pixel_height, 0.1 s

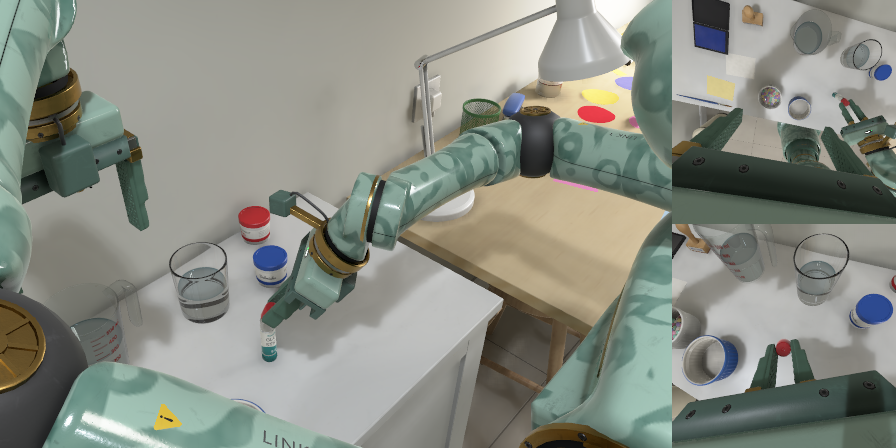R -74 584 589, -58 81 9, 15 0 99, 20. L -222 351 431, 0 100 0, 68 0 73, 110. Camera 676, 0 60 80, 100 0 0

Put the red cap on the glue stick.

R274309090500500500490
